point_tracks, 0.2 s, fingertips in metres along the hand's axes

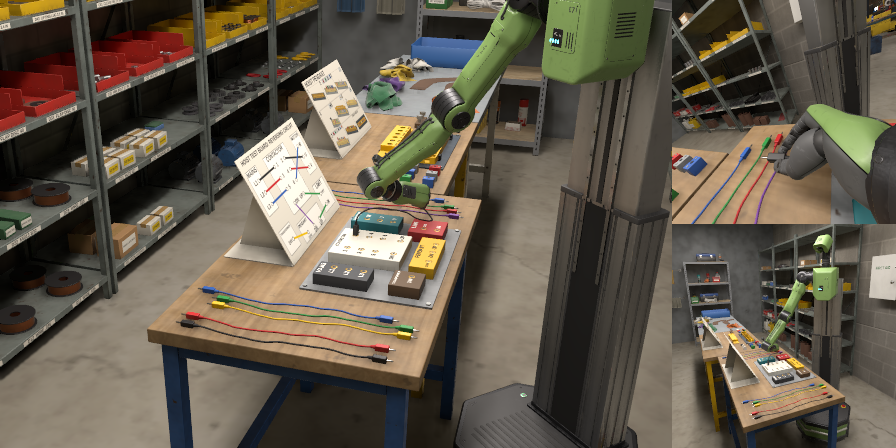R 240 -71 2234, 21 24 95, 97 5 -23, 2, tips 15 34 125, 17 58 126, 7 45 63, -10 43 56. Base. Camera 1676, 1 -92 -40
0: (413.5, 186.5, 2.121)
1: (414.6, 198.3, 2.237)
2: (422.2, 198.7, 2.232)
3 thumb: (0.015, 0.034, 0.125)
4 index: (0.017, 0.058, 0.126)
5 middle: (0.007, 0.045, 0.063)
6 ring: (-0.010, 0.043, 0.056)
base: (0.000, 0.000, 0.000)

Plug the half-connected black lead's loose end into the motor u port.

0: (411.4, 185.0, 2.112)
1: (414.5, 196.2, 2.228)
2: (421.4, 196.4, 2.223)
3 thumb: (0.016, 0.046, 0.121)
4 index: (0.018, 0.046, 0.122)
